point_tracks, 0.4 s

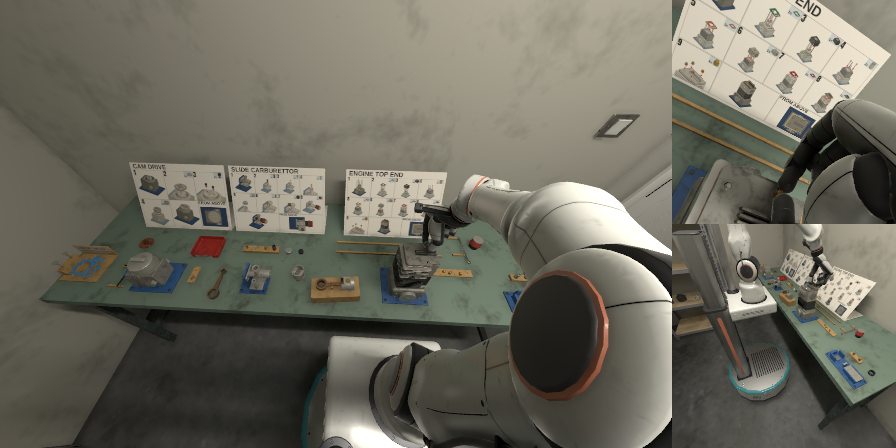R 293 71 727, -6 80 60, 20 -58 79, 0, tips 24 54 154, 26 79 157, 10 64 90, -14 61 80, -31 60 72. Base. Head 3 49. Camera 1634, 0 -65 -76
0: (437.7, 214.5, 0.655)
1: (425.6, 246.8, 0.719)
2: (424.9, 242.8, 0.735)
3: (0.024, 0.054, 0.154)
4: (0.026, 0.079, 0.157)
5: (0.010, 0.064, 0.090)
6: (-0.014, 0.061, 0.080)
7: (-0.031, 0.060, 0.072)
base: (0.000, 0.000, 0.000)
head: (0.053, 0.862)

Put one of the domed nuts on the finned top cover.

0: (440.5, 216.6, 0.652)
1: (423.7, 247.4, 0.720)
2: (425.5, 244.2, 0.733)
3: (0.026, 0.063, 0.150)
4: (0.028, 0.068, 0.151)
5: (0.009, 0.064, 0.090)
